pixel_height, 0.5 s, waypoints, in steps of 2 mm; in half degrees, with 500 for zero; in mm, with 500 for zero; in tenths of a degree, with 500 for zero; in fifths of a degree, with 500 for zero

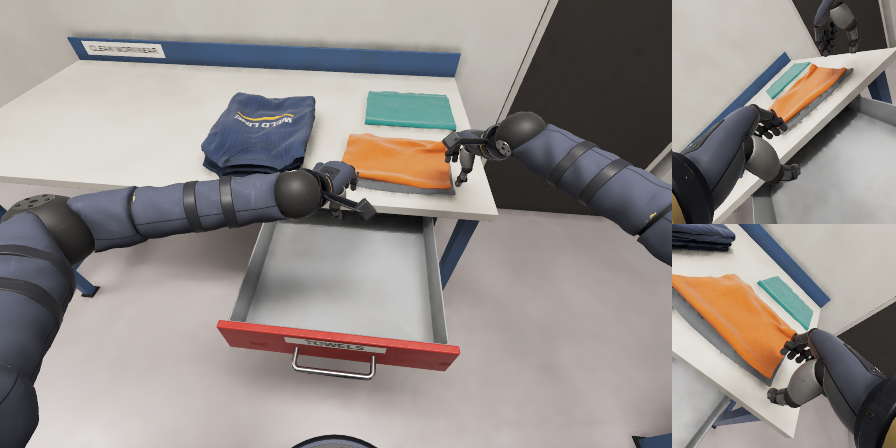R 280 460 576, -1 99 15, -5 -15 99, 58, tips 15 10 125, 21 83 125, 4 84 126, -13 84 121, -27 86 110. L 19 462 476, 13 95 30, -36 33 -87, 58, tips 15 -10 124, 21 -83 125, 4 -83 125, -12 -84 122, -27 -87 109. Base. Head 6 49. Camera 1359, 0 75 66, 100 0 0

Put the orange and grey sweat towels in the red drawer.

R441170434502507500501t500499500i500500500m500500500r500500500l500500500 L356161434484486507501t500500500i499500500m500500500r500500500l500501500 B500500500 E500500
